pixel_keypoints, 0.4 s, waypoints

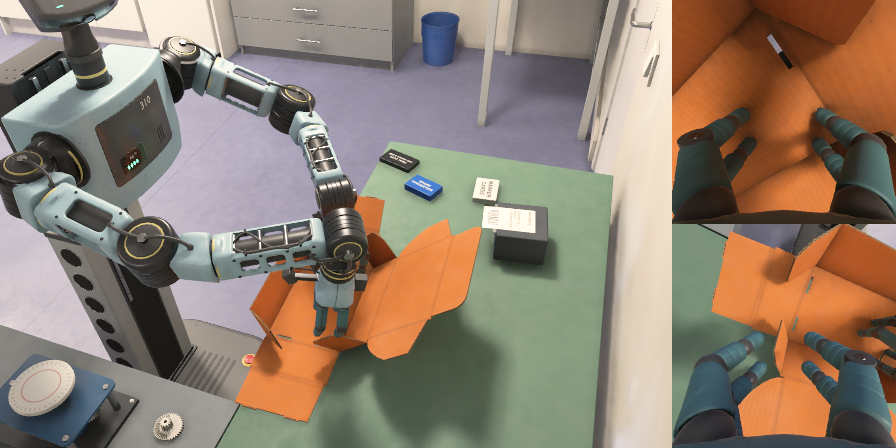R -15 172 1088, -13 69 71, -3 -72 70, 41, tips 19 -28 132, 19 29 131, -19 28 131, -19 -28 131. L 13 112 1327, 7 75 65, 83 -40 38, 67, tips 19 40 131, 19 -43 131, -19 -40 131, -19 41 131. Base. Camera 1770, -7 -75 -65

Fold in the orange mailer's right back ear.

R500578502492659504492623499t500506500i500494500m500495500r500506500 L501518505519565504490588506t501501501i500506500m500500501r500497500 B500500500
